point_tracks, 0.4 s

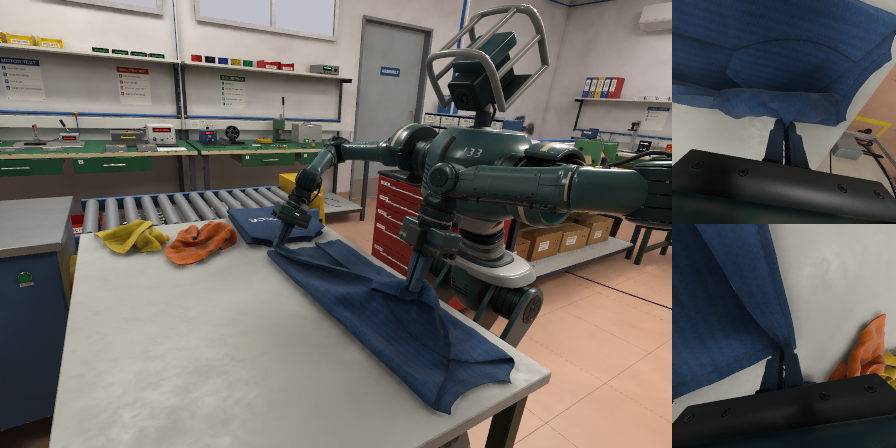R -173 59 1118, -43 90 9, -75 -30 -59, 4. L 150 116 713, -27 94 20, 50 31 -81, 4. Base. Camera 1274, 6 -94 -33
0: (294.4, 206.8, 1.107)
1: (281.2, 243.5, 1.125)
2: (274.5, 241.4, 1.111)
10: (431.9, 224.4, 0.689)
11: (416.4, 285.6, 0.703)
12: (408.0, 280.0, 0.723)
base: (0.000, 0.000, 0.000)

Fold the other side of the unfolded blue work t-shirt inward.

0: (299.2, 209.5, 1.119)
1: (284.2, 245.3, 1.133)
2: (277.5, 242.7, 1.118)
10: (438.8, 239.6, 0.714)
11: (428.6, 298.3, 0.735)
12: (419.8, 292.3, 0.756)
